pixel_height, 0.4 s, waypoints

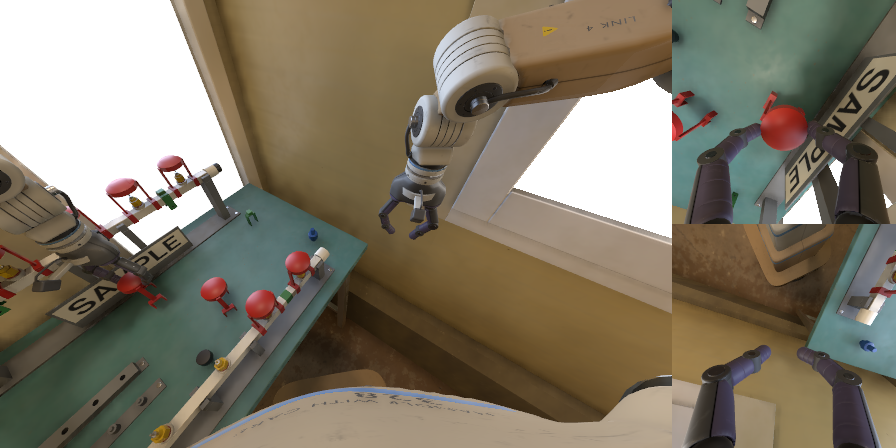R 145 375 307, 0 100 -1, -95 0 30, 30, tips 0 -23 146, 0 23 146. L -467 468 240, 1 100 0, -100 1 5, 50, tips 0 34 146, 0 -33 146. Base. Camera 587, 0 75 66, 100 0 0

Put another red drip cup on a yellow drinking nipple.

R402230212500500500501i500500500 L118263188500499500485t500490498i500514497 B500500500
